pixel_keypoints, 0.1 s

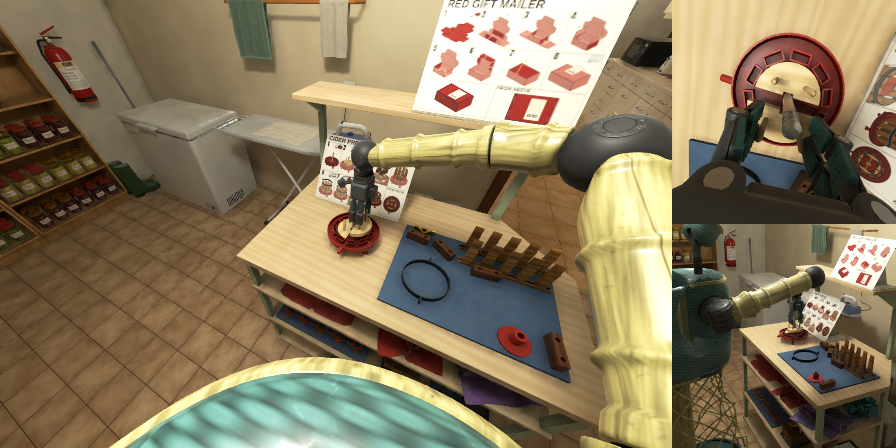R 88 -38 852, 0 72 69, 48 -61 63, 60. Base. Camera 712, 0 -72 -70

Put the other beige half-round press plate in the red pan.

R525446509519495513526479504 B500500500
